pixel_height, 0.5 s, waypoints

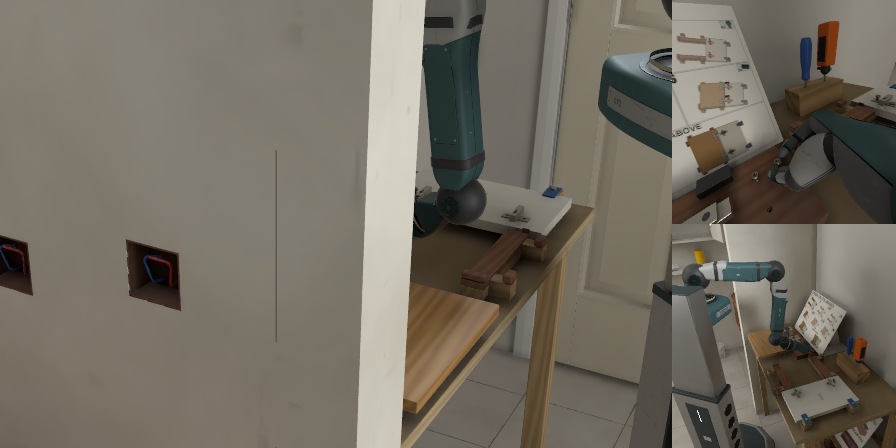R 28 783 1624, -71 69 -14, -18 2 98, 9, tips 15 30 124, 15 64 125, 6 44 74. Base. Camera 825, 1 41 91, 100 -2 0

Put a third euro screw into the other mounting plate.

R341252041500500500491t500507500i501491500m500500500 B500500500
